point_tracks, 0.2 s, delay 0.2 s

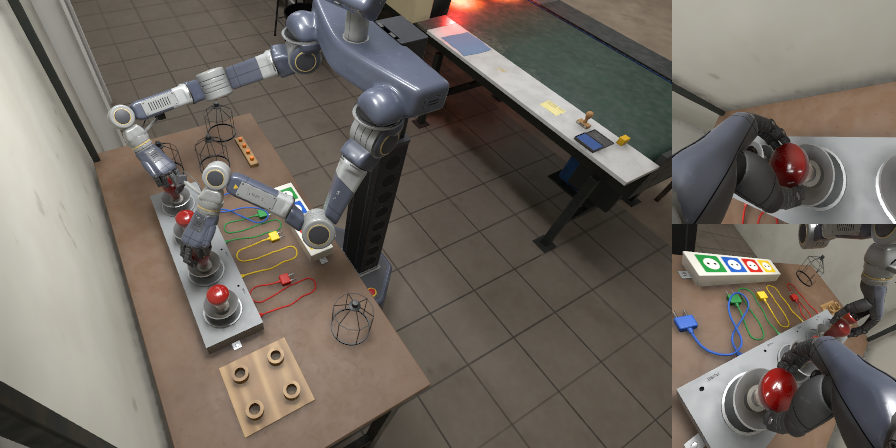R -519 -128 1302, -5 62 78, 81 48 -33, 54, tips 15 11 125, 24 80 125, 6 81 125, -10 40 66, -22 39 60. L -379 77 1152, -7 62 78, 43 -69 58, 54, tips 16 -12 125, 24 -81 126, 7 -80 126, -10 -40 66, -21 -39 60. Base. Camera 1117, 6 -62 -78
0: (159.9, 153.8, 1.208)
1: (162.4, 177.3, 1.314)
2: (178.5, 187.9, 1.290)
3: (0.015, 0.011, 0.125)
4: (0.024, 0.080, 0.125)
5: (0.006, 0.081, 0.125)
6: (-0.010, 0.040, 0.066)
7: (-0.022, 0.039, 0.060)
10: (190.0, 224.0, 1.058)
11: (207.1, 241.3, 1.173)
12: (190.5, 260.5, 1.130)
13: (0.016, -0.012, 0.125)
14: (0.024, -0.081, 0.126)
15: (0.007, -0.080, 0.126)
16: (-0.010, -0.040, 0.066)
17: (-0.021, -0.039, 0.060)
base: (0.000, 0.000, 0.000)

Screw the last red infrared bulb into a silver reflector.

0: (160.0, 154.0, 1.209)
1: (168.9, 176.4, 1.319)
2: (171.9, 188.7, 1.288)
3: (0.016, 0.026, 0.123)
4: (0.023, 0.072, 0.125)
5: (0.006, 0.073, 0.123)
6: (-0.010, 0.040, 0.063)
7: (-0.021, 0.040, 0.058)
10: (189.5, 224.2, 1.058)
11: (208.5, 246.7, 1.162)
12: (188.7, 255.2, 1.141)
13: (0.016, -0.026, 0.123)
14: (0.024, -0.075, 0.125)
15: (0.007, -0.073, 0.124)
16: (-0.010, -0.040, 0.063)
17: (-0.021, -0.039, 0.057)
base: (0.000, 0.000, -0.001)
